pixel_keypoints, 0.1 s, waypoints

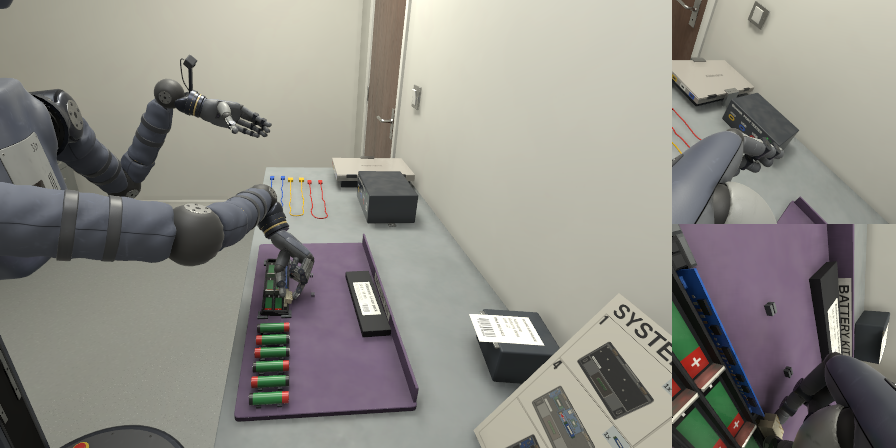R -102 154 885, -13 95 -29, 95 20 22, 4, tips 15 31 124, 16 57 125, 6 45 62, -11 42 56, -22 42 51. L -221 -251 1026, 72 63 -29, -55 28 -78, 96, tips 15 12 123, 21 -106 124, 4 -106 125, -13 -107 122, -28 -104 102. Camera 566, 4 -90 -44

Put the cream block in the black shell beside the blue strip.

R461524498451601501458602499t502512497i502489496m500500500r500500500l500500500 L386318501
